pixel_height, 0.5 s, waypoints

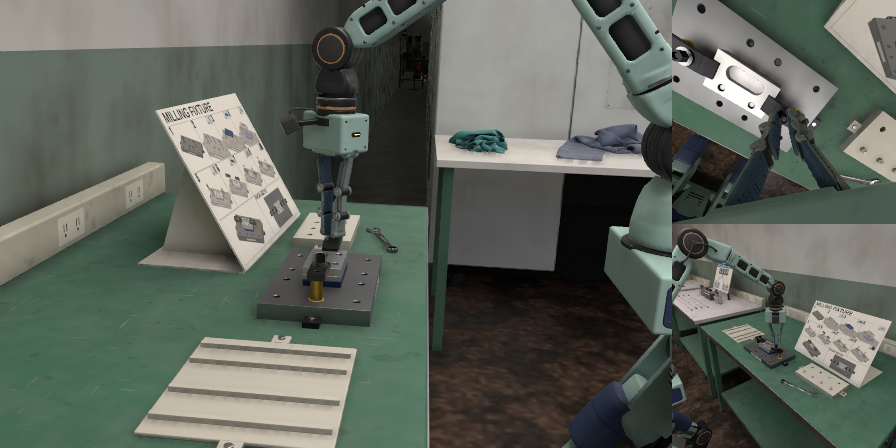R 4 296 1159, 0 100 0, -67 0 75, 12. Base. Camera 387, 1 25 97, 100 -3 0

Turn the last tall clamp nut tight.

R332223090500503500515 B500500500
